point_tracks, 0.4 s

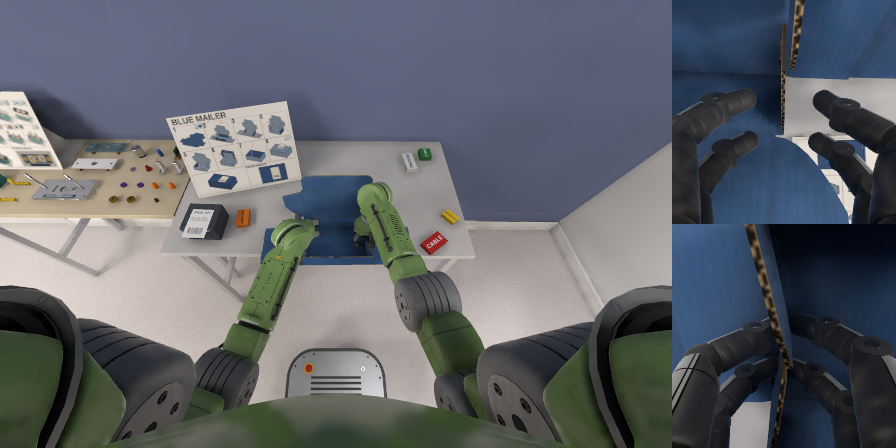R 107 59 890, 0 52 85, -100 3 -1, 0, tips 18 -4 146, 18 10 145, -18 3 145, -18 -11 145. L -111 8 847, -2 -11 99, -100 3 -2, 40, tips 18 28 146, 18 -28 146, -18 -28 147, -18 28 147. Base. Head 0 58. Camera 802, 0 -53 -85
0: (368.5, 222.0, 0.788)
1: (367.6, 239.5, 0.890)
2: (362.1, 239.7, 0.890)
3: (0.018, -0.004, 0.146)
4: (0.018, 0.010, 0.145)
5: (-0.018, 0.003, 0.145)
6: (-0.018, -0.011, 0.145)
10: (297.7, 230.1, 0.728)
11: (293.5, 225.7, 0.847)
12: (311.1, 225.1, 0.848)
13: (0.018, 0.028, 0.146)
14: (0.018, -0.028, 0.146)
15: (-0.018, -0.028, 0.147)
16: (-0.018, 0.028, 0.147)
base: (0.000, 0.000, 0.000)
head: (0.000, 1.012)

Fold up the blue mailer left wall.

0: (368.1, 225.9, 0.799)
1: (367.1, 243.1, 0.901)
2: (361.6, 243.3, 0.900)
3: (0.018, 0.005, 0.141)
4: (0.018, -0.004, 0.140)
5: (-0.018, -0.008, 0.140)
6: (-0.018, 0.003, 0.140)
10: (288.0, 223.9, 0.687)
11: (288.6, 225.2, 0.808)
12: (306.7, 224.0, 0.804)
16: (-0.018, 0.029, 0.146)
head: (-0.002, 1.011)
